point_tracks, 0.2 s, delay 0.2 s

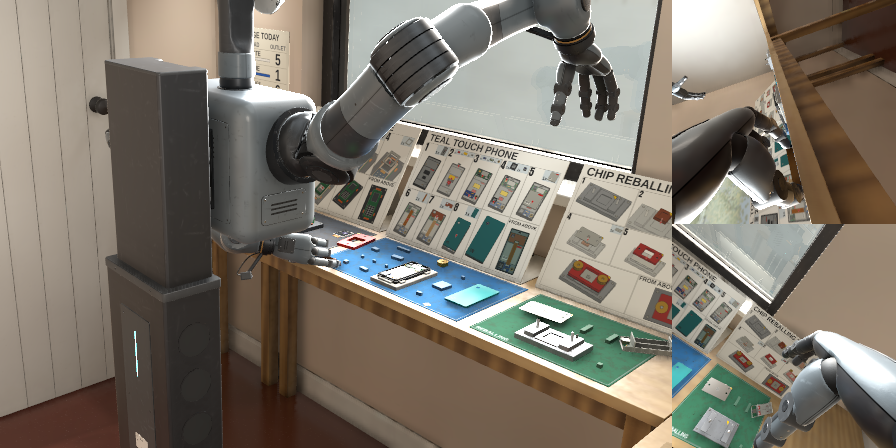R 415 -189 1324, -2 95 32, 75 -20 63, 96, tips 17 -13 122, 29 106 123, 6 107 125, -18 107 121. L -22 79 1809, 70 12 70, -70 -9 71, 33, tips 16 -11 124, 26 -78 125, 6 -44 67, -13 -42 59. Base. Camera 667, 3 -95 -32
0: (583.1, 43.2, 1.285)
1: (555.2, 117.6, 1.287)
2: (592.0, 110.4, 1.361)
3: (0.017, -0.013, 0.122)
4: (0.029, 0.106, 0.123)
5: (0.006, 0.107, 0.125)
6: (-0.018, 0.107, 0.121)
10: (288.1, 251.4, 1.724)
11: (318.1, 255.0, 1.828)
12: (333.5, 257.7, 1.790)
13: (0.016, -0.011, 0.124)
14: (0.026, -0.078, 0.125)
15: (0.006, -0.044, 0.067)
16: (-0.013, -0.042, 0.059)
base: (0.000, 0.000, 0.000)

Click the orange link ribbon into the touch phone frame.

10: (287.5, 252.3, 1.723)
11: (319.6, 256.3, 1.821)
12: (330.7, 258.3, 1.794)
13: (0.017, -0.016, 0.124)
14: (0.026, -0.073, 0.124)
15: (0.006, -0.044, 0.066)
